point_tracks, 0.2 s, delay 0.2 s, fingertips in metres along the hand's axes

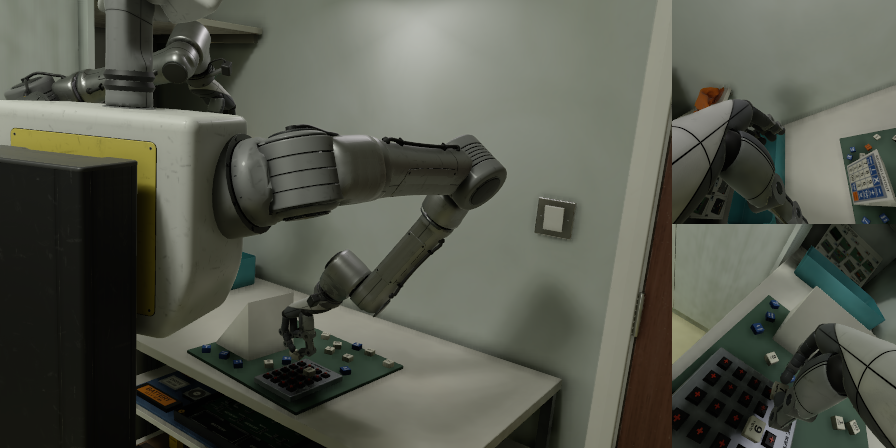R -84 280 1375, -7 98 20, -74 -18 65, 5, tips 17 36 122, 18 65 125, 7 48 70, -11 46 61. L -261 -181 1408, -7 98 20, -32 17 -93, 104, tips 9 10 133, 25 -112 135, 6 -113 135, -11 -113 131. Base. Camera 621, 7 -98 -20
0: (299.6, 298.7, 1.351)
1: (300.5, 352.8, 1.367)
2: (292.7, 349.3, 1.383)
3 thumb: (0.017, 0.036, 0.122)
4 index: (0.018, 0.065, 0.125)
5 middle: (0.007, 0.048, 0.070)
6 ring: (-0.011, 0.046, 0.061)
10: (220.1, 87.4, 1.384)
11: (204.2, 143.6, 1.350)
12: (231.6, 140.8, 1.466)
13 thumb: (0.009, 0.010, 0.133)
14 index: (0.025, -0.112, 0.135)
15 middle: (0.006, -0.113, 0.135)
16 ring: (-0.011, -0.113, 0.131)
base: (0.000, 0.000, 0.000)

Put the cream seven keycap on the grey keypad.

0: (296.9, 301.8, 1.352)
1: (296.7, 355.6, 1.369)
2: (291.0, 352.5, 1.383)
3 thumb: (0.018, 0.042, 0.120)
4 index: (0.019, 0.059, 0.122)
5 middle: (0.007, 0.047, 0.070)
6 ring: (-0.011, 0.045, 0.062)
10: (220.3, 87.4, 1.384)
11: (204.4, 143.6, 1.350)
12: (231.7, 140.8, 1.466)
